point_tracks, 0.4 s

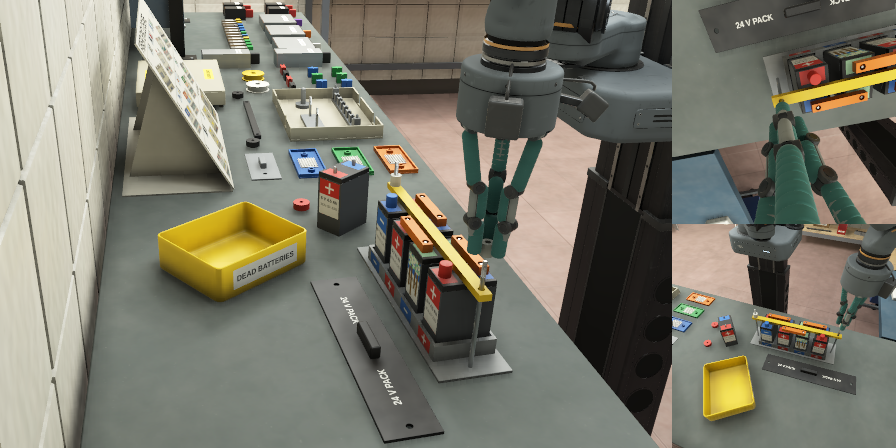R 168 19 845, -4 89 45, -71 -34 62, 14. Camera 561, 4 -89 -45
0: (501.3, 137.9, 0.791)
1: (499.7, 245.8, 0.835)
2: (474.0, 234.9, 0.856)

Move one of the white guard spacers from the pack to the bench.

0: (515.1, 142.7, 0.778)
1: (510.6, 251.1, 0.823)
2: (488.4, 241.6, 0.841)
